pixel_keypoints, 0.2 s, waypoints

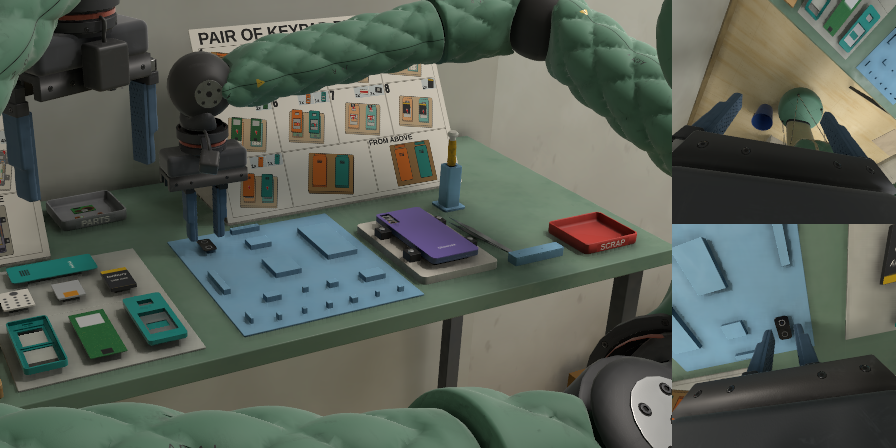R -183 7 1370, -3 91 42, -90 16 -41, 28. L -212 -50 837, -2 91 41, 64 -30 71, 110. Camera 604, 3 -91 -41

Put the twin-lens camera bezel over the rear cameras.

R367388500386504500353512500 L241206499
